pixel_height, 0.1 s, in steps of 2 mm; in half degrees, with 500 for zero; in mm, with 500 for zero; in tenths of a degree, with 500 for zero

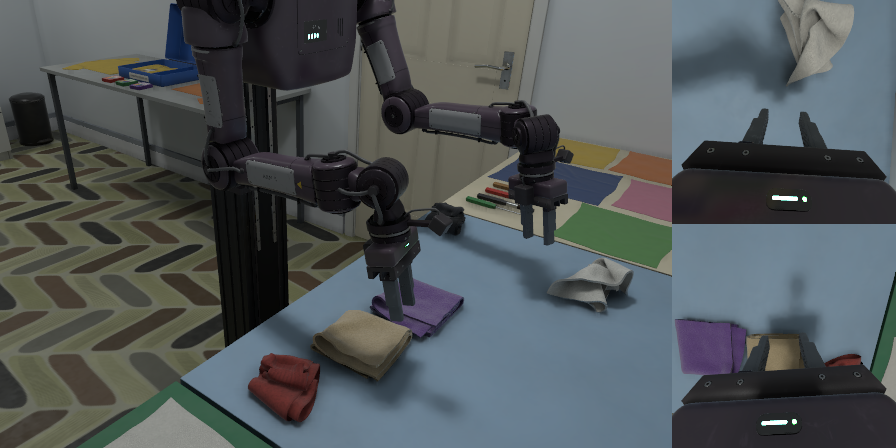R 118 513 738, 20 97 -15, -46 -4 -89, 43. L 421 508 986, 17 98 -12, 44 -19 -88, 44. Base. Camera 1425, 1 45 90, 100 -2 0

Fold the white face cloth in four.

R405304456500500501500 L540235457500500501500 B522543500
